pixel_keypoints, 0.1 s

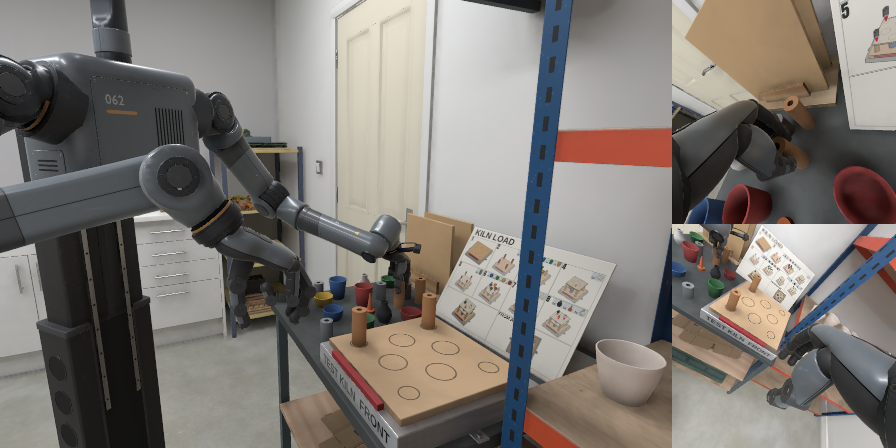R -93 124 537, 0 98 21, 94 -7 34, 50, tips 17 13 124, 27 80 125, 6 80 125, -13 40 67. L 196 190 1169, 1 98 20, -43 19 -89, 24, tips 16 -27 123, 25 -66 125, 6 -68 125, -13 -40 61. Base. Camera 498, 0 -98 -21

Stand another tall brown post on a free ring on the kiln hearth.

R429507500409638501455626498t500500500i500500500m500500500r500500499 L564534500562594505564589494t501491498i500505499m500505498r500500498 B500500500
